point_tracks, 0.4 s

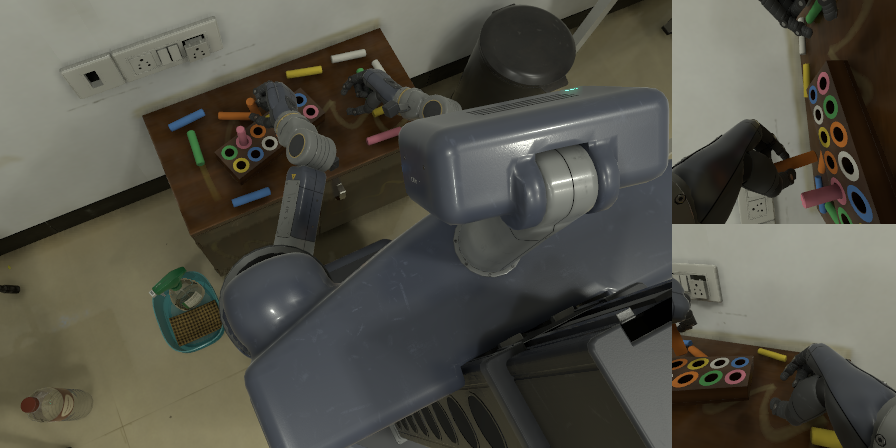R 29 -278 1191, -66 23 72, -29 -96 4, 17, tips 15 25 125, 15 69 126, 7 43 74, -10 40 66, -21 39 60. L -165 -239 1105, -77 -4 63, -26 93 -25, 6, tips 15 -32 124, 16 -61 125, 7 -45 63, -10 -43 56, -22 -42 51. Base. Camera 1479, 4 -32 -95
0: (386.6, 77.0, 1.106)
1: (350.0, 107.3, 1.191)
2: (345.3, 91.8, 1.192)
3: (0.015, 0.025, 0.125)
4: (0.015, 0.069, 0.126)
5: (0.007, 0.043, 0.074)
6: (-0.010, 0.040, 0.066)
7: (-0.021, 0.039, 0.060)
10: (297.5, 103.0, 1.028)
11: (254.0, 114.2, 1.101)
12: (257.6, 103.4, 1.108)
13: (0.015, -0.032, 0.124)
14: (0.016, -0.061, 0.125)
15: (0.007, -0.045, 0.063)
16: (-0.010, -0.043, 0.056)
17: (-0.022, -0.042, 0.051)
base: (0.000, 0.000, 0.000)

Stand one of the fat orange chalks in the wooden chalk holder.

0: (386.6, 77.0, 1.106)
1: (350.0, 107.2, 1.191)
2: (345.3, 91.9, 1.192)
3: (0.014, 0.025, 0.125)
6: (-0.010, 0.040, 0.065)
10: (302.1, 116.2, 1.044)
11: (255.3, 119.7, 1.108)
12: (258.9, 111.8, 1.114)
13: (0.016, -0.040, 0.122)
14: (0.016, -0.055, 0.124)
